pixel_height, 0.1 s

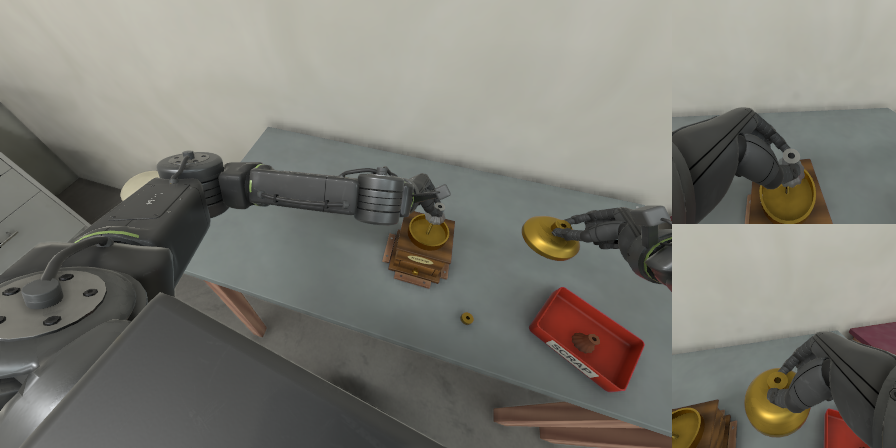R 376 372 261, -41 77 50, 77 0 63, 9, tips 13 24 104, 13 54 105, 5 38 53, -8 35 48, -18 35 43. L 201 428 350, 67 74 -7, -12 1 -99, 7, tips 13 -25 104, 13 -52 105, 6 -38 53, -9 -36 47, -19 -35 43. Base. Camera 626, 0 81 58, 100 0 0

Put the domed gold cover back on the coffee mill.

R565226254500500500491t501512497i502489497m500500500r500499501l501499501 L433212180500500500493t502488497i502511496m500500500r500500500l500500500 B500500500
